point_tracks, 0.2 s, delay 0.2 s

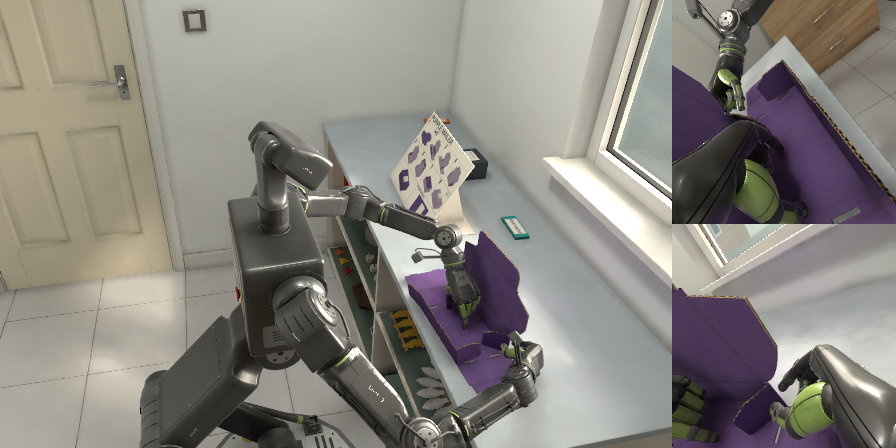R 443 310 1498, -28 -8 96, 95 -16 27, 7, tips 16 32 123, 16 63 124, 7 45 64, -10 43 57, -22 42 52. L 335 253 1634, 5 81 58, -32 -54 78, 45, tips 16 -6 124, 15 -89 125, 6 -43 74, -10 -41 66, -21 -40 59. Base. Camera 1905, 1 -83 -56
0: (537.9, 358.7, 1.384)
1: (504.5, 345.8, 1.495)
2: (513.7, 343.5, 1.502)
3: (0.016, 0.032, 0.123)
4: (0.016, 0.063, 0.124)
5: (0.007, 0.045, 0.064)
6: (-0.010, 0.043, 0.057)
7: (-0.022, 0.042, 0.052)
10: (458.8, 281.5, 1.564)
11: (450.3, 306.5, 1.659)
12: (461.6, 322.0, 1.608)
13: (0.016, -0.006, 0.124)
14: (0.015, -0.089, 0.125)
15: (0.006, -0.043, 0.074)
16: (-0.010, -0.041, 0.066)
17: (-0.021, -0.040, 0.059)
base: (0.000, 0.000, 0.000)

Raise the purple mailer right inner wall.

0: (550.0, 371.7, 1.350)
1: (512.9, 358.3, 1.459)
2: (526.0, 355.1, 1.470)
3: (0.015, 0.025, 0.124)
4: (0.015, 0.070, 0.125)
5: (0.007, 0.044, 0.074)
6: (-0.010, 0.042, 0.063)
7: (-0.022, 0.039, 0.059)
10: (457.8, 284.0, 1.569)
11: (450.2, 310.6, 1.658)
12: (458.9, 322.6, 1.619)
13: (0.019, -0.010, 0.125)
14: (0.016, -0.088, 0.125)
